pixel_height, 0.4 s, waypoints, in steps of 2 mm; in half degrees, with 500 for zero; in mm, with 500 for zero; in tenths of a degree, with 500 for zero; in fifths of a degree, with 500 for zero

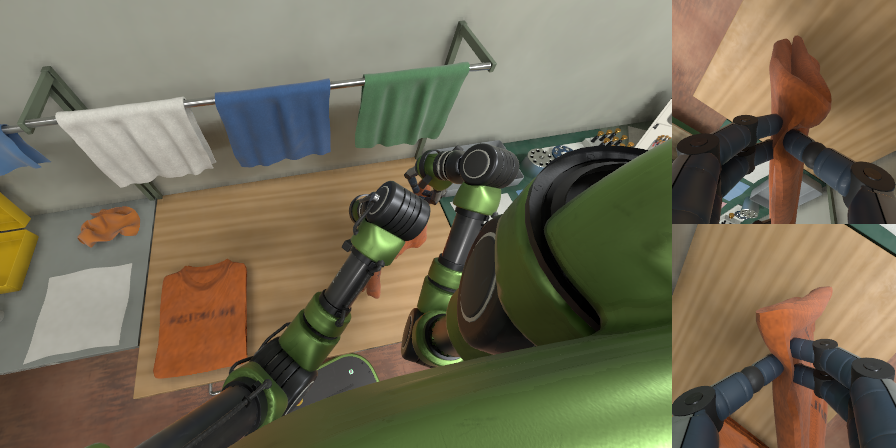R 210 615 447, -3 97 22, 74 17 -65, 2, tips 0 -8 142, 12 11 145, -12 11 145. L 93 615 316, 22 97 9, -71 9 70, 0, tips 0 7 142, 12 -9 145, -12 -10 145. Base. Head -25 60. Camera 1813, 0 87 50, 100 0 0

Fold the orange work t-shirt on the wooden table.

R417193593506473489498t500516492i500486494m500486494 L392248593501481473500t500484492i500515493m500515493 B500500500 E501500
